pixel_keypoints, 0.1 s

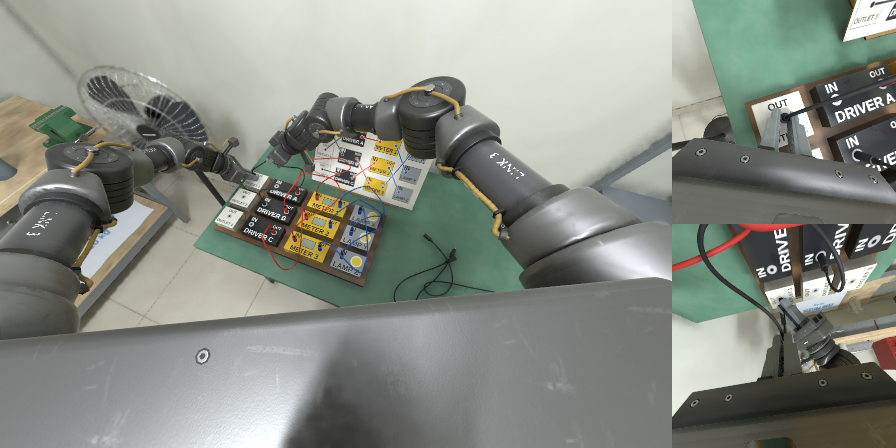R -210 -211 725, -66 12 74, -37 81 -46, 3. L -315 -182 857, 44 9 89, 62 69 -38, 12. Base. Camera 728, 0 -49 -87

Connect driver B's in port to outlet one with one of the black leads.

R453379503435399500434403506 L390414504418432506416427501 B500500500
